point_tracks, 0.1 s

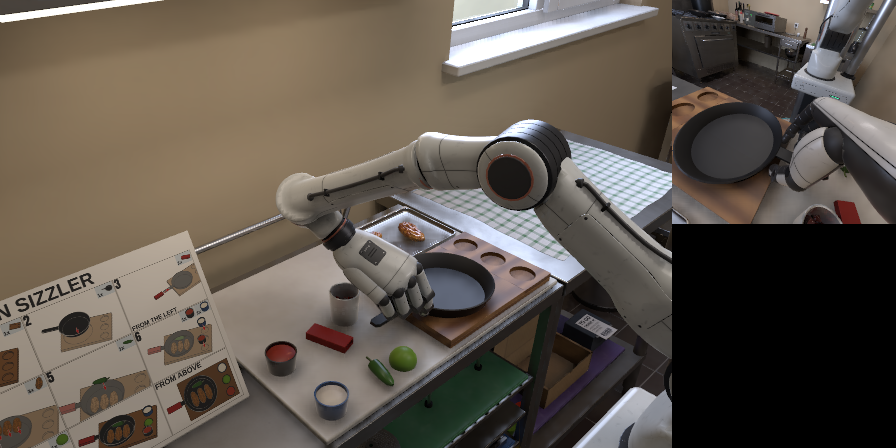R 137 150 1215, 32 66 68, 75 27 -61, 28, tips 22 33 177, 21 102 178, 9 61 105, -14 57 94, -30 55 84. Base. Camera 798, 0 -87 -50
0: (390.3, 262.5, 1.133)
1: (396.3, 296.6, 1.229)
2: (416.5, 305.2, 1.200)
3: (0.022, 0.033, 0.177)
4: (0.021, 0.102, 0.178)
5: (0.009, 0.061, 0.105)
6: (-0.014, 0.057, 0.094)
7: (-0.030, 0.055, 0.084)
base: (0.000, 0.000, 0.000)

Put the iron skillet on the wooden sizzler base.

0: (389.6, 259.0, 1.126)
1: (396.1, 293.9, 1.222)
2: (415.6, 302.0, 1.194)
3: (0.022, 0.034, 0.177)
4: (0.021, 0.100, 0.178)
5: (0.009, 0.062, 0.105)
7: (-0.030, 0.056, 0.084)
